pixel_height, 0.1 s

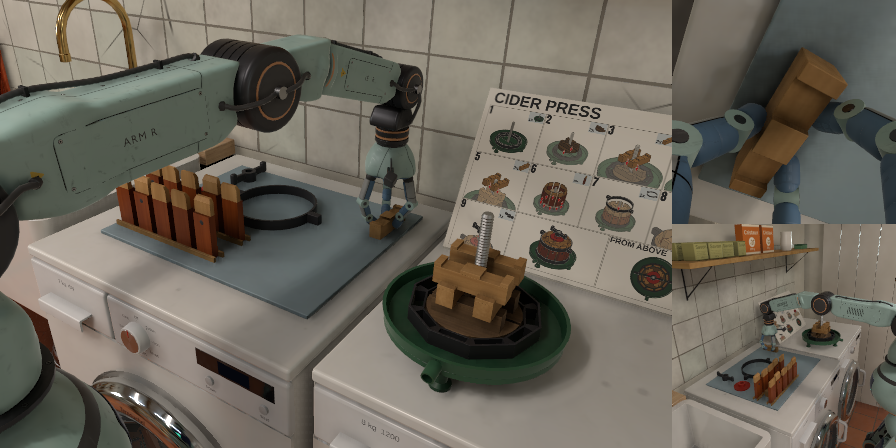R 103 491 971, 0 100 0, -82 0 57, 33, tips 0 -21 148, 22 14 147, -21 15 147. Base. Camera 523, 1 46 89, 100 -1 0

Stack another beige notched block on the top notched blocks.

R387210045500500500485t500512495i496492498m503492498
